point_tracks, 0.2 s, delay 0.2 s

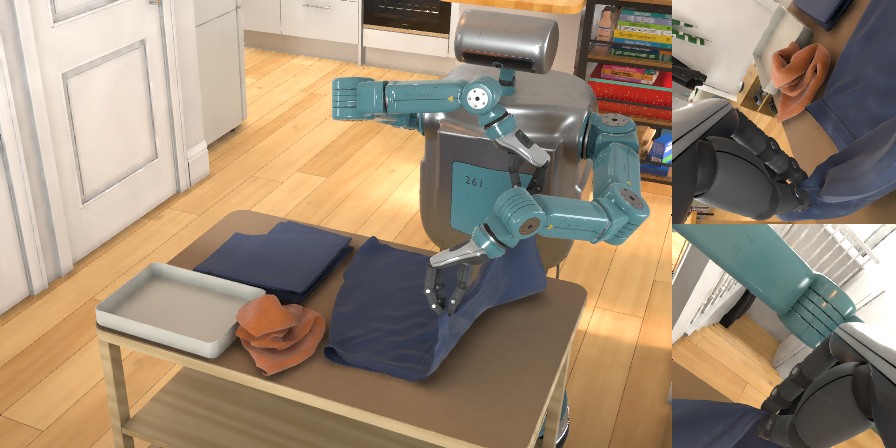R 380 -59 1718, 0 88 47, 86 23 -45, 0, tips 14 33 124, 21 47 124, 4 46 125. L 195 150 1554, -13 97 20, 95 18 -26, 0, tips 15 -37 126, 23 -51 126, 5 -50 127. Base. Camera 1829, 0 -88 -47
0: (531.5, 137.5, 1.661)
1: (520.5, 192.3, 1.722)
2: (530.2, 194.5, 1.713)
3: (0.014, 0.033, 0.124)
4: (0.021, 0.047, 0.124)
5: (0.004, 0.046, 0.125)
10: (453.4, 241.6, 1.530)
11: (448.6, 307.0, 1.551)
12: (437.7, 304.8, 1.557)
13: (0.015, -0.037, 0.126)
14: (0.023, -0.051, 0.126)
15: (0.005, -0.050, 0.127)
base: (0.000, 0.000, 0.000)

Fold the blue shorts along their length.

0: (504.9, 126.1, 1.681)
1: (494.7, 180.5, 1.742)
2: (504.2, 182.7, 1.733)
3: (0.017, 0.047, 0.120)
4: (0.020, 0.039, 0.120)
5: (0.005, 0.042, 0.123)
10: (437.6, 232.6, 1.543)
11: (432.3, 297.8, 1.562)
12: (421.5, 295.6, 1.567)
13: (0.016, -0.057, 0.119)
14: (0.020, -0.039, 0.121)
15: (0.005, -0.042, 0.123)
